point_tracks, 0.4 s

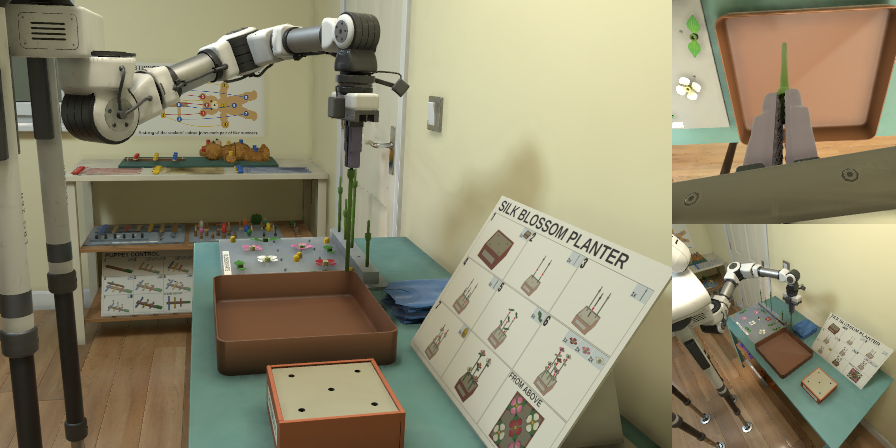R 30 -115 1178, -3 97 22, 37 22 -90, 5. Base. Camera 466, 2 -97 -23
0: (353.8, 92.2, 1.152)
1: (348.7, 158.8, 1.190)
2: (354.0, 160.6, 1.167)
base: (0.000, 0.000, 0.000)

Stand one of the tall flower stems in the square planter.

0: (357.2, 91.4, 1.053)
1: (352.1, 164.3, 1.088)
2: (356.9, 165.9, 1.070)
